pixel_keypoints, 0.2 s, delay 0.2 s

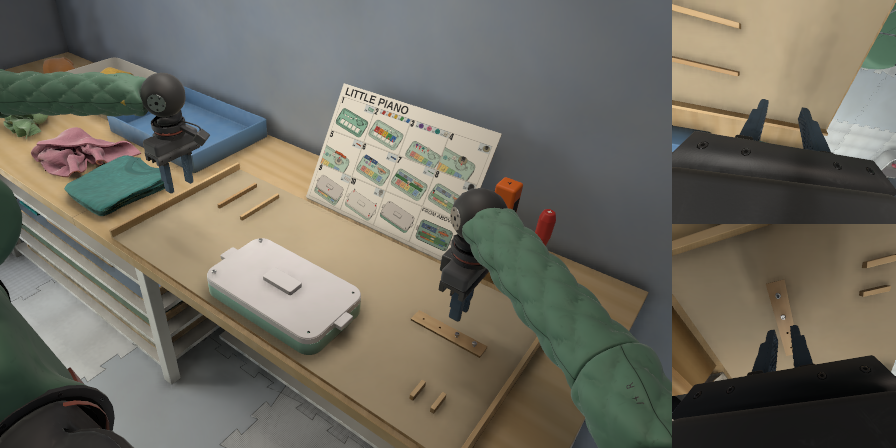R 223 154 1010, -2 80 59, -62 46 -64, 19. L -353 -94 1258, -1 81 59, -63 46 -63, 43. Camera 802, 1 -81 -59

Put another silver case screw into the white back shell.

R633559506628625505617643505 L335365500
